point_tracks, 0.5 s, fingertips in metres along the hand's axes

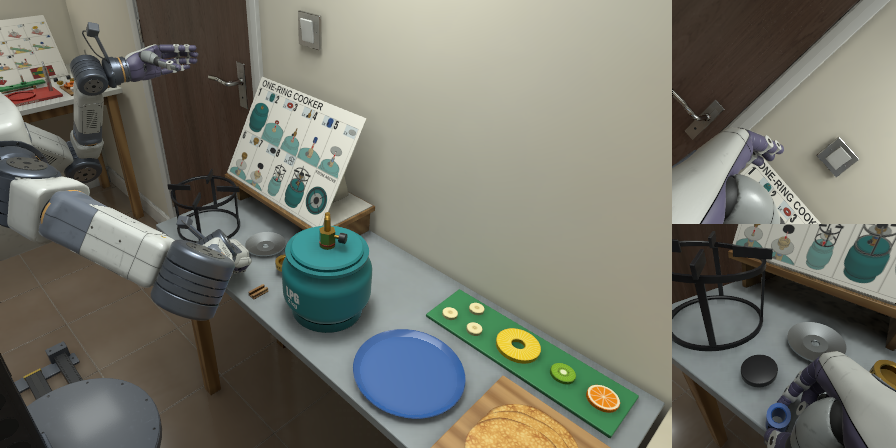R -288 112 1263, -41 59 70, 53 -47 71, 12, tips 15 27 125, 15 63 126, 6 44 72, -10 40 64, -21 39 58. L -373 -407 1250, 100 8 -5, -9 62 -78, 96, tips 15 12 123, 21 -106 124, 4 -106 125, -13 -107 122, -28 -104 102. Base. Camera 820, 2 -83 -56
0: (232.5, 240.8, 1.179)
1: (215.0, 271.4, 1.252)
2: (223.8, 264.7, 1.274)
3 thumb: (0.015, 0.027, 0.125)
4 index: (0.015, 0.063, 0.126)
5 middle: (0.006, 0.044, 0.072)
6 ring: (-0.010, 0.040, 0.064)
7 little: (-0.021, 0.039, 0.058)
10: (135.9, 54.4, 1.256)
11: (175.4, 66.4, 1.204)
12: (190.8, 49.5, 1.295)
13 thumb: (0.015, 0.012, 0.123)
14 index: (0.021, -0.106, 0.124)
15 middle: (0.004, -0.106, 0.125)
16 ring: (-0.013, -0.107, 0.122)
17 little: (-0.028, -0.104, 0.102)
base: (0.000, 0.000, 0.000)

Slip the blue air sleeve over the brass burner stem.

0: (231.8, 235.4, 1.171)
1: (216.0, 265.4, 1.247)
2: (221.6, 261.1, 1.262)
3 thumb: (0.015, 0.033, 0.123)
4 index: (0.016, 0.056, 0.124)
5 middle: (0.006, 0.044, 0.068)
6 ring: (-0.010, 0.041, 0.061)
7 little: (-0.021, 0.040, 0.055)
10: (135.9, 54.4, 1.256)
11: (175.4, 66.5, 1.204)
12: (190.8, 49.5, 1.295)
